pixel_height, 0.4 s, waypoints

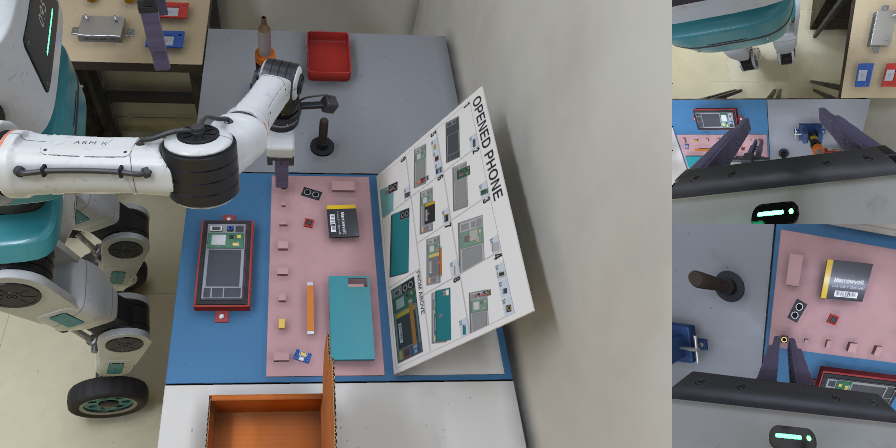R -43 942 710, 0 100 0, 3 0 -100, 15. L -252 696 816, 0 100 0, -17 0 98, 128. Base. Camera 981, 6 84 54, 100 -7 0

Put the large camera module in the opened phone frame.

R284177035500496500506 L160034285 B500500500
